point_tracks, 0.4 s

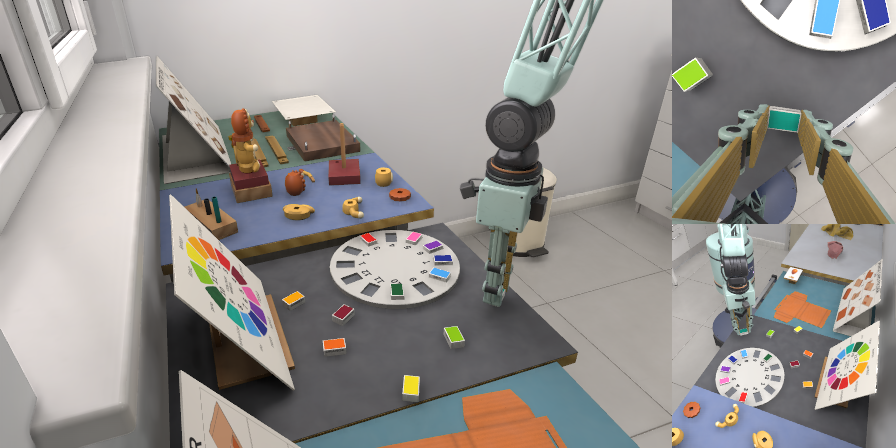R 317 122 969, 5 86 51, 52 -46 72, 40. Base. Camera 664, -6 -86 -50
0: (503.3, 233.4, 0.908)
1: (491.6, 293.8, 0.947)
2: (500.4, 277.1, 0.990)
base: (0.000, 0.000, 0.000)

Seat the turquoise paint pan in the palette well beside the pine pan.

0: (484.2, 218.0, 0.908)
1: (477.9, 278.9, 0.947)
2: (478.8, 263.7, 0.990)
